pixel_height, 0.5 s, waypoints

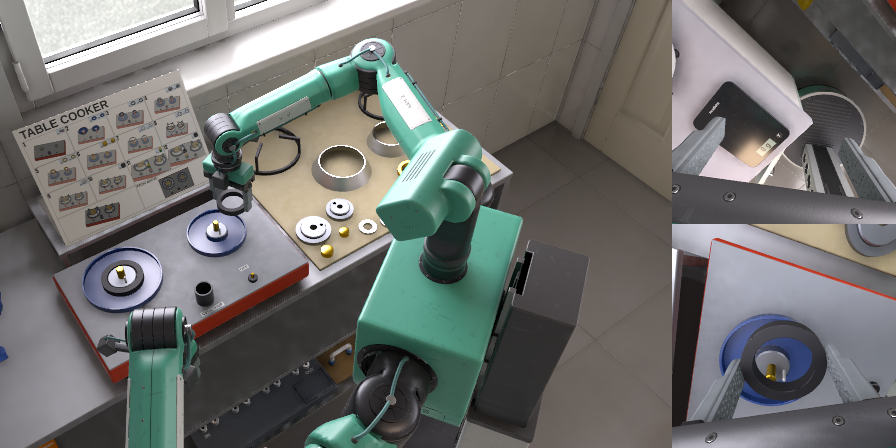R -210 1263 1187, 1 100 0, 90 -1 -44, 76. L -233 1106 576, 0 100 0, 36 0 93, 110. Base. Camera 1428, 2 75 66, 100 -3 0

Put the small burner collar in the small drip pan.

R214219122500500501490 B500500500
